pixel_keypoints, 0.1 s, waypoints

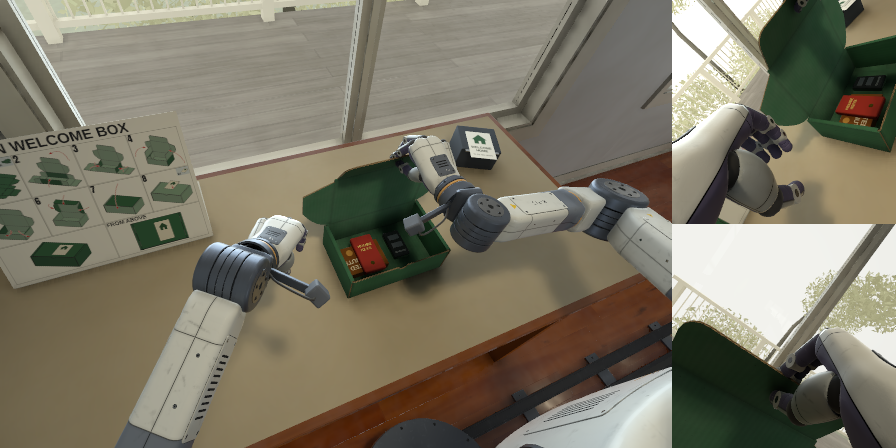R 127 -129 727, -33 -16 93, -19 -95 -23, 0, tips 15 39 124, 24 52 126, 6 52 125, -10 41 57, -21 41 52. L -80 60 656, -2 42 91, -32 86 -41, 34, tips 15 -22 124, 21 -71 125, 4 -71 125, -12 -72 122, -28 -74 109. Base. Camera 775, 9 -59 -80

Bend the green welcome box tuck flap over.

R597419515562417510561398505t503521492i496487495m500491496r499501499l500501499 L447507504448570502461526505t500501500i500500501m500500500r500500500l500500500 B500500500
